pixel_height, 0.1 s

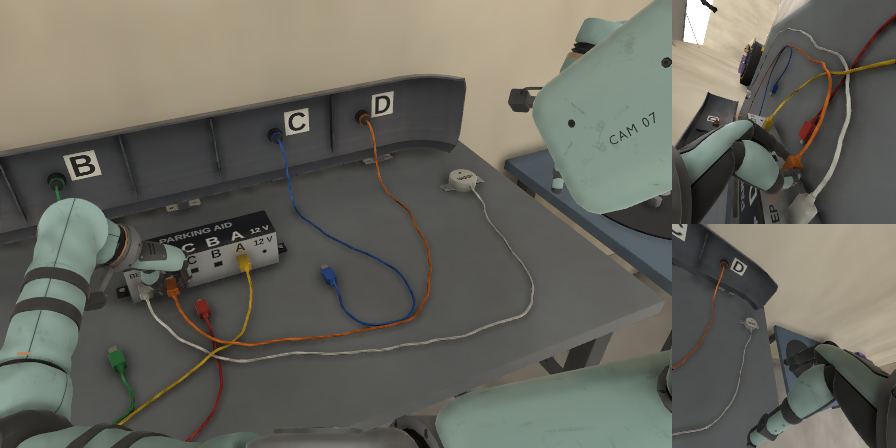R 284 365 601, 0 100 0, 35 0 94, 81, tips 13 -10 103, 18 89 104, 3 90 105. L -268 577 608, -13 95 28, -91 0 -41, 5, tips 13 -27 104, 14 -51 105, 6 -38 53. Camera 619, -1 60 80, 100 2 0

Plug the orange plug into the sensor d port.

L171284042500500500495t503484494i502516494m500500500
